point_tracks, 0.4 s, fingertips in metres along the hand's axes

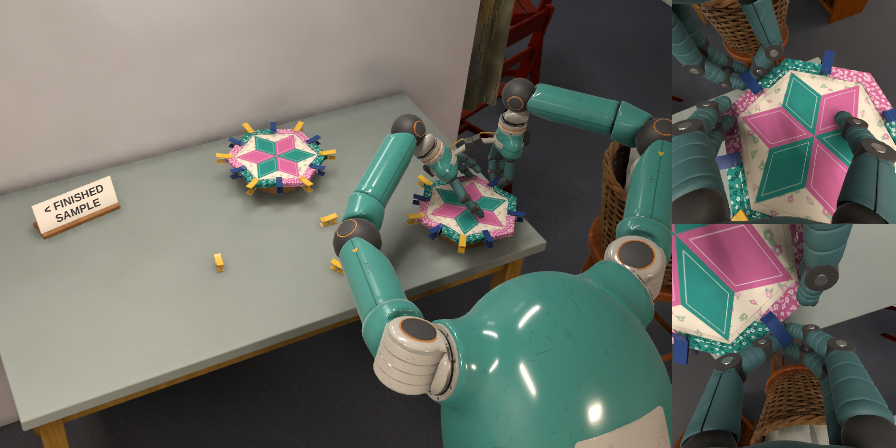R 373 -99 2097, -5 74 67, -17 -67 72, 0, tips 0 -9 146, 12 10 147, -12 6 145. L 309 -74 2046, 67 51 53, 1 72 -70, 115, tips 0 67 145, 12 -65 147, -12 -66 147. Base. Camera 2182, 5 -74 -67
0: (508.4, 137.5, 2.016)
1: (500.1, 182.4, 2.090)
2: (497.5, 176.8, 2.104)
3 thumb: (0.000, -0.009, 0.146)
4 index: (0.012, 0.010, 0.147)
5 middle: (-0.012, 0.006, 0.145)
10: (440.8, 160.1, 1.982)
11: (477.4, 211.1, 1.999)
12: (470.6, 169.0, 2.093)
13 thumb: (0.000, 0.067, 0.145)
14 index: (0.012, -0.065, 0.147)
15 middle: (-0.012, -0.066, 0.147)
base: (0.000, 0.000, 0.000)

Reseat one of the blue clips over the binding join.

0: (508.9, 136.6, 2.021)
1: (500.8, 181.5, 2.094)
2: (498.2, 176.0, 2.108)
3 thumb: (0.000, -0.003, 0.144)
4 index: (0.012, 0.004, 0.145)
5 middle: (-0.012, 0.004, 0.145)
10: (440.3, 164.1, 1.989)
11: (475.6, 212.8, 2.013)
12: (469.9, 175.0, 2.095)
13 thumb: (0.000, 0.066, 0.146)
15 middle: (-0.012, -0.060, 0.148)
